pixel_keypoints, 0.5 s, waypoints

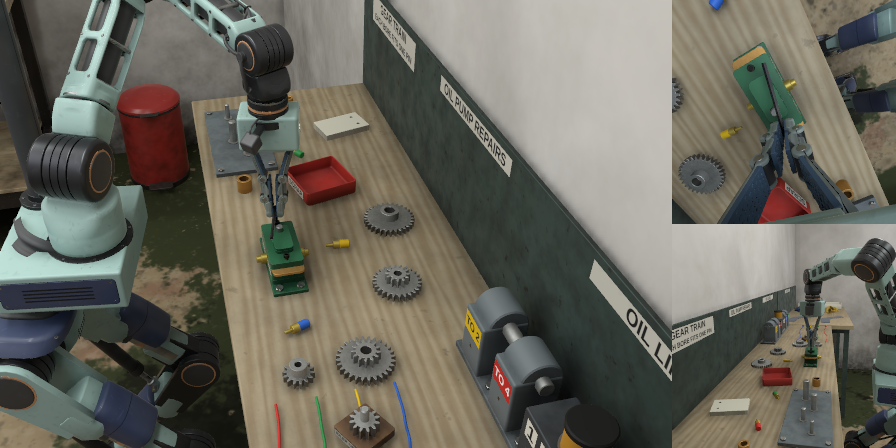R -105 -34 1238, 1 80 60, -100 0 0, 4. Base. Camera 814, 0 -80 -60

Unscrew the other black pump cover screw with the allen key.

R430377504436471498432463509 B500500500
